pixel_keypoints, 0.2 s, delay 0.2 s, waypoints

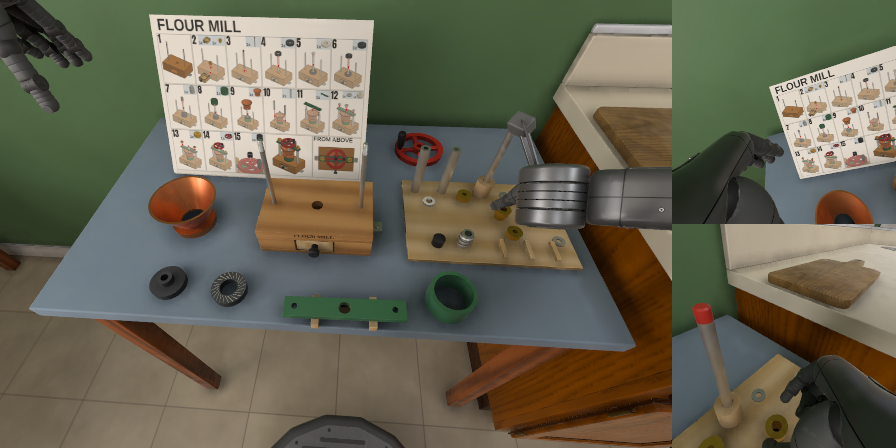R 319 -41 578, -13 15 98, 96 -23 17, 26, tips 15 18 124, 15 75 125, 6 43 74, -10 41 66, -22 39 60. L -328 -179 382, 27 55 79, 20 77 -61, 96, tips 15 12 123, 21 -106 124, 4 -106 125, -13 -107 122, -28 -104 102. Base. Head 4 45. Camera 1290, -1 -61 -79

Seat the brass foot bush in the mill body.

R720453536659481530677473528t500501500i500500500m500500500r500500499l500499499 L122117501 B500501500
